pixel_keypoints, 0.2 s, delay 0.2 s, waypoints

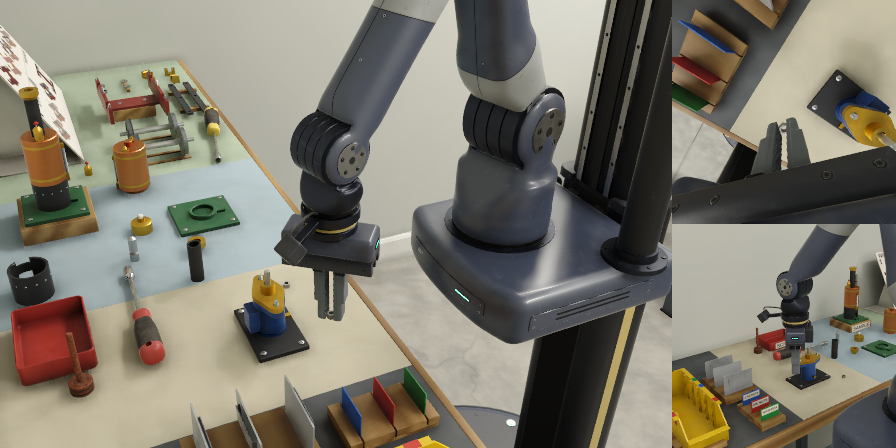R -6 107 920, 0 85 53, -97 -13 22, 9. Base. Camera 1519, 0 -85 -52

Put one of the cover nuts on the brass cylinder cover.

R477465491485584500471592484 B500500500
